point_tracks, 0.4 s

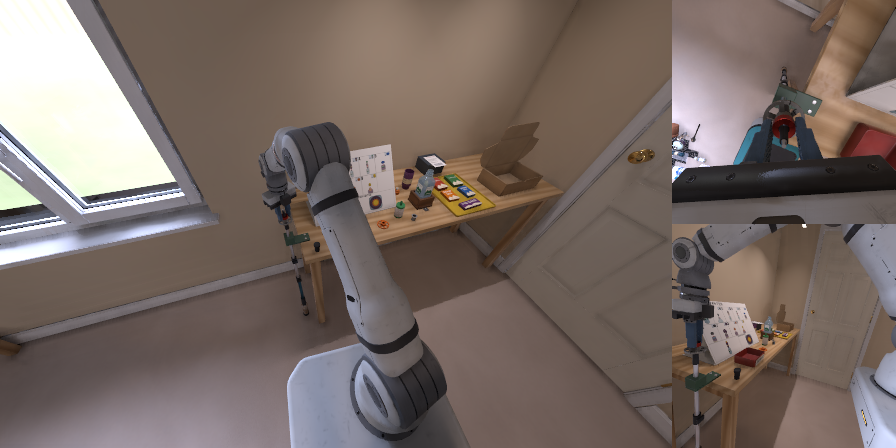R -199 -35 860, -1 70 72, 70 -51 50, 27. Camera 749, 0 -70 -71
0: (277.5, 188.7, 0.773)
1: (278.0, 216.9, 0.848)
2: (288.0, 211.0, 0.871)

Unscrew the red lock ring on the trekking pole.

0: (277.6, 188.6, 0.773)
1: (282.9, 215.6, 0.852)
2: (283.7, 212.0, 0.866)
